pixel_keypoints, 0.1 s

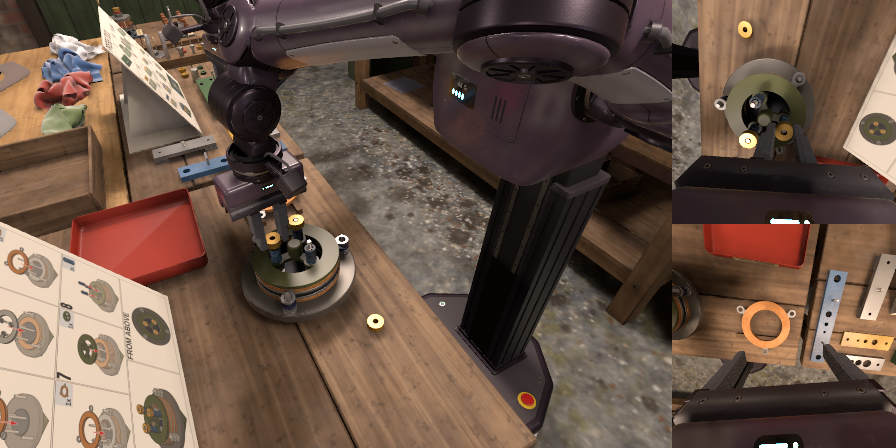R -190 -239 786, 5 75 66, -60 -51 62, 110. L -96 19 600, 5 75 67, -84 39 -38, 24. Base. Camera 537, -5 -75 -66

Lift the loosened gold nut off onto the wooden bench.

R389221500 L421417499431522503439510496
